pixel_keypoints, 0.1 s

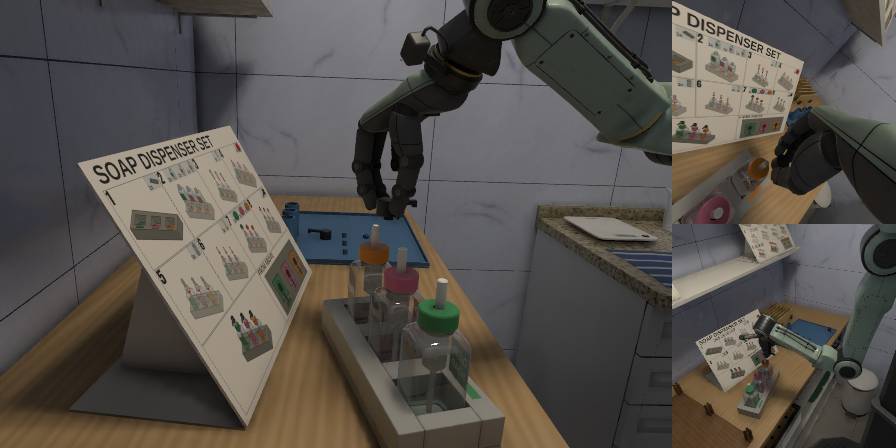R 66 -33 613, -4 96 28, -56 -26 79, 18, tips 20 37 149, 30 74 150, 8 75 150, -13 51 70. Base. Camera 341, 4 -96 -28

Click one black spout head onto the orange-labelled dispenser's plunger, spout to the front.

R561320476554468502543459482t500505499i499497499m500497499r500500501 B500500500
